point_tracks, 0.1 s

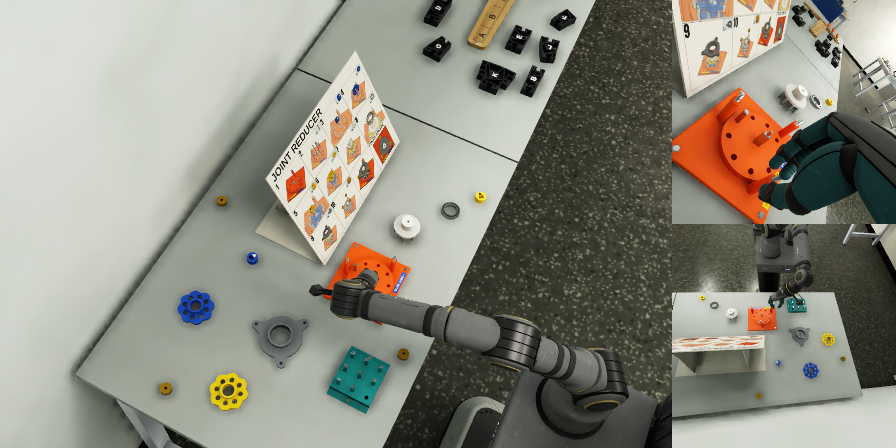R 57 154 1648, -5 50 86, 51 -73 45, 15, tips 13 26 105, 18 53 106, 3 53 105. Base. Camera 1598, 4 -50 -86
0: (365.9, 268.9, 1.545)
1: (357.2, 299.6, 1.641)
2: (365.0, 287.5, 1.656)
3: (0.013, 0.026, 0.105)
4: (0.018, 0.053, 0.106)
5: (0.003, 0.053, 0.105)
base: (0.000, 0.000, 0.000)

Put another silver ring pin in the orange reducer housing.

0: (372.6, 305.7, 1.504)
1: (363.3, 335.1, 1.600)
2: (372.1, 322.5, 1.615)
3: (0.013, 0.025, 0.105)
